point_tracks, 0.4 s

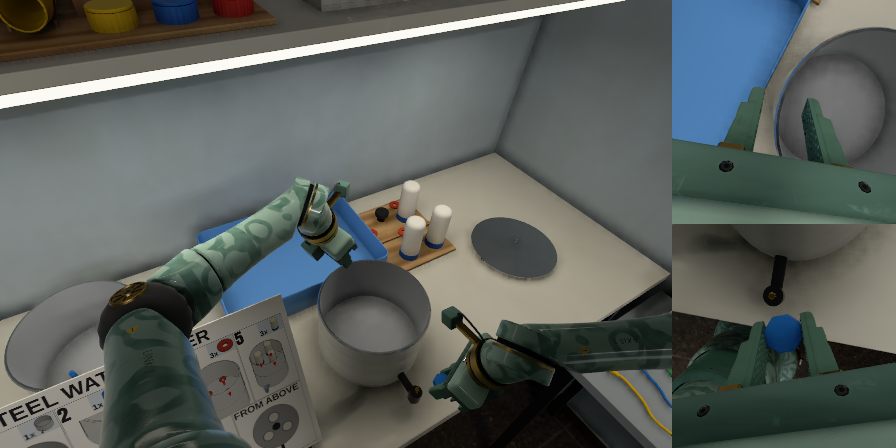R 184 276 681, -30 52 80, 62 -53 58, 30. L 5 64 803, 26 45 85, 70 51 -49, 36. Base. Camera 784, 3 -72 -69
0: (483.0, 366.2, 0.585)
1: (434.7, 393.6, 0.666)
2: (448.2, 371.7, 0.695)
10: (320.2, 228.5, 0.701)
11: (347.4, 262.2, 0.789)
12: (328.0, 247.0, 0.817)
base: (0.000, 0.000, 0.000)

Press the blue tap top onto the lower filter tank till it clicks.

0: (482.9, 366.0, 0.585)
1: (438.8, 386.7, 0.675)
2: (444.2, 377.9, 0.687)
10: (319.5, 236.1, 0.713)
11: (346.4, 268.5, 0.802)
12: (327.3, 253.3, 0.829)
